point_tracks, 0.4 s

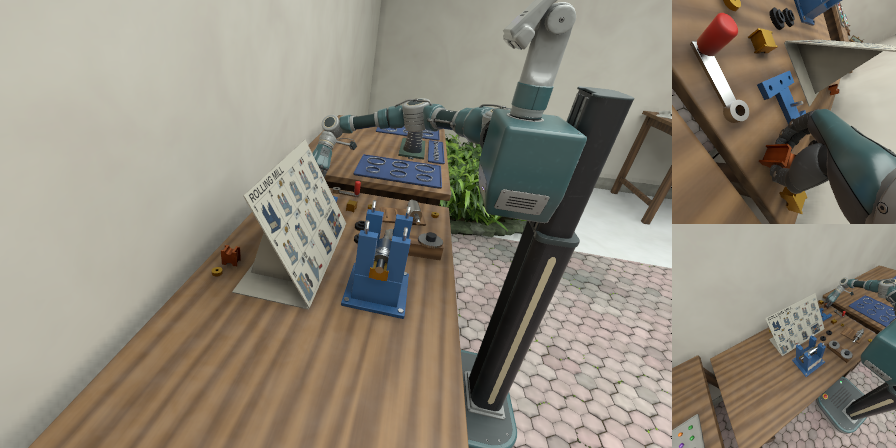R -82 -161 1428, -45 78 43, 5 51 -86, 25, tips 15 27 124, 24 67 125, 6 67 125, -10 40 64, -21 39 58. Base. Camera 1362, 8 -87 -49
0: (327.4, 153.9, 1.376)
1: (313.5, 178.5, 1.448)
2: (313.5, 183.3, 1.409)
3: (0.015, 0.027, 0.124)
4: (0.024, 0.067, 0.125)
5: (0.006, 0.067, 0.125)
6: (-0.010, 0.040, 0.064)
7: (-0.021, 0.039, 0.058)
base: (0.000, 0.000, 0.000)

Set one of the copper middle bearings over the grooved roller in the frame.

0: (327.5, 151.2, 1.370)
1: (313.6, 176.9, 1.435)
2: (313.6, 180.0, 1.410)
3: (0.017, 0.052, 0.116)
4: (0.022, 0.053, 0.121)
5: (0.006, 0.055, 0.120)
6: (-0.010, 0.040, 0.060)
7: (-0.020, 0.040, 0.055)
